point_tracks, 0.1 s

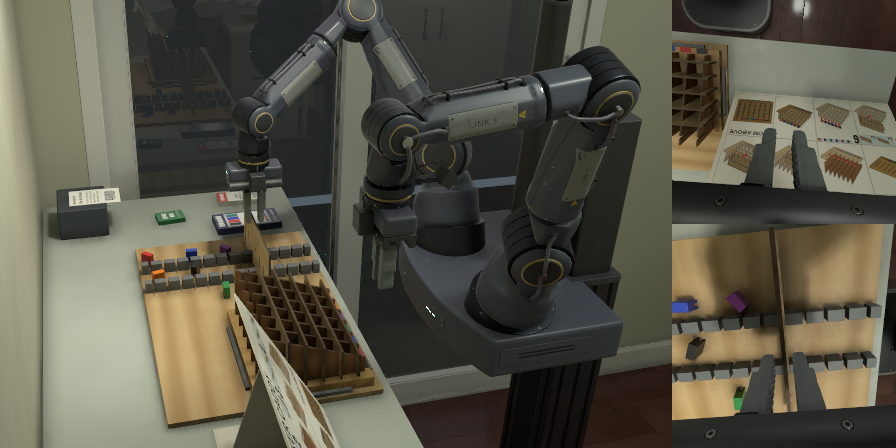R -174 -17 1836, -4 88 47, 96 -10 27, 16. L 67 74 1232, -3 88 47, 28 46 -84, 14. Base. Camera 987, 4 -88 -47
0: (252.8, 163.3, 1.780)
1: (244.9, 215.9, 1.831)
2: (261.6, 214.2, 1.841)
10: (386.9, 199.2, 1.176)
11: (385.7, 280.7, 1.217)
12: (377.9, 268.6, 1.246)
base: (0.000, 0.000, 0.000)

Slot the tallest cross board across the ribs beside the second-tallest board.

0: (253.1, 171.7, 1.788)
1: (245.2, 223.7, 1.840)
2: (261.8, 222.0, 1.849)
10: (386.9, 199.2, 1.176)
11: (385.7, 280.7, 1.217)
12: (377.8, 268.6, 1.246)
